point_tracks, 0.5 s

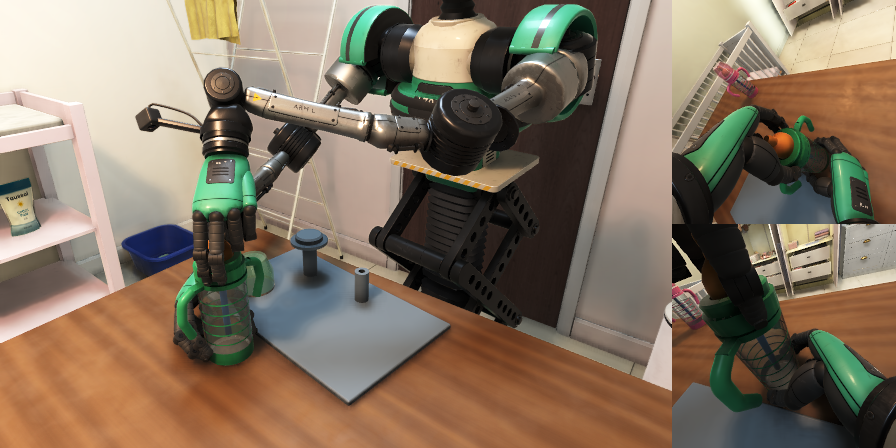R -157 165 687, 55 79 -26, -72 30 -62, 59, tips 15 9 124, 24 83 125, 6 83 125, -10 43 56, -22 42 51. L -156 48 629, 0 90 43, -8 -42 90, 60, tips 15 -9 124, 24 -84 125, 6 -84 125, -10 -40 62, -21 -40 56. Base. Camera 461, -1 -91 -42
0: (187.4, 269.2, 0.718)
1: (249.1, 325.6, 0.712)
2: (201.6, 350.0, 0.662)
3: (0.015, 0.009, 0.124)
4: (0.024, 0.083, 0.125)
5: (0.006, 0.083, 0.125)
6: (-0.010, 0.043, 0.056)
7: (-0.022, 0.042, 0.051)
10: (207.4, 173.5, 0.578)
11: (221.3, 245.4, 0.666)
12: (212.8, 275.5, 0.593)
13: (0.015, -0.009, 0.124)
14: (0.024, -0.084, 0.125)
15: (0.006, -0.084, 0.125)
16: (-0.010, -0.040, 0.062)
17: (-0.021, -0.040, 0.056)
base: (0.000, 0.000, 0.000)

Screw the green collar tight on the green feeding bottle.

0: (187.5, 269.5, 0.718)
1: (245.0, 327.9, 0.707)
2: (206.6, 347.8, 0.667)
3: (0.019, 0.047, 0.115)
4: (0.022, 0.064, 0.123)
5: (0.006, 0.065, 0.122)
6: (-0.011, 0.043, 0.056)
7: (-0.021, 0.041, 0.052)
10: (208.2, 173.2, 0.578)
11: (234.9, 248.6, 0.655)
12: (200.3, 269.7, 0.605)
13: (0.017, -0.047, 0.116)
14: (0.022, -0.062, 0.122)
15: (0.005, -0.065, 0.121)
16: (-0.010, -0.041, 0.058)
17: (-0.021, -0.041, 0.053)
